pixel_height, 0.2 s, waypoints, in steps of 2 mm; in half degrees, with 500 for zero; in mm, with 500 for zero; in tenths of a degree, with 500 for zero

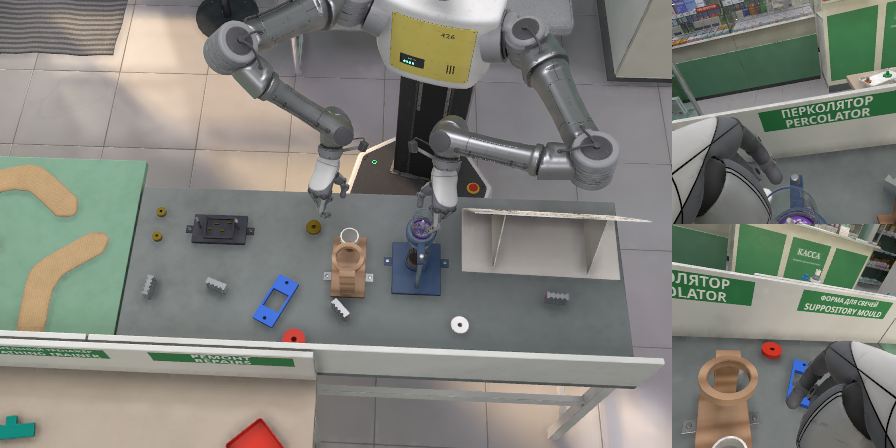R -44 1815 976, 26 95 -18, -59 0 -81, 34, tips 14 16 125, 16 85 126, 7 47 80, -11 43 71. L 176 1731 896, -35 93 -10, -26 1 97, 35, tips 13 -16 127, 17 -86 127, 7 -47 72, -11 -45 63. Base. Camera 2812, -2 89 45, 100 2 0

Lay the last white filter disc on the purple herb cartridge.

R335205498500500500501t500500500i500500500m500500500r500500499 L422216542500500500501t500500499i500500500m500500507r500502507 B500500500
